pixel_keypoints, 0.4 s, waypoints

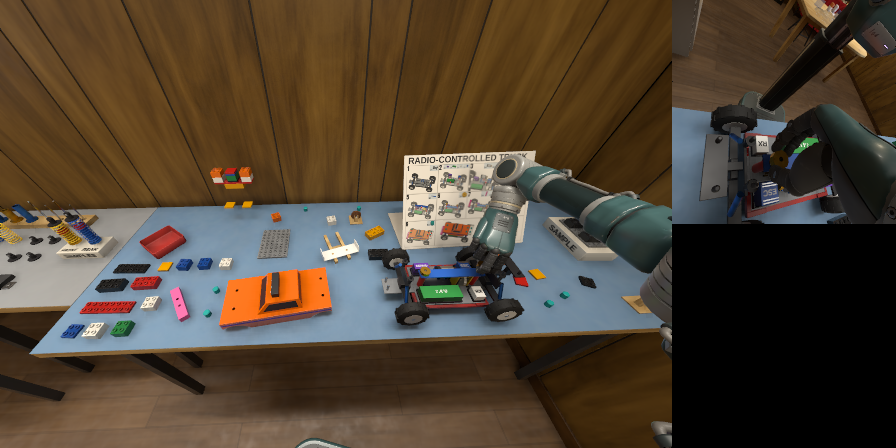R 365 100 550, -2 76 66, -47 57 -67, 15, tips 15 28 124, 25 57 125, 5 60 125, -10 43 56, -22 42 51. Base. Camera 1392, 0 -74 -67

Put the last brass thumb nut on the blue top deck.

R671505506646555494645564512t502518494i498491496m501492497r501499500l500500500 B500500500
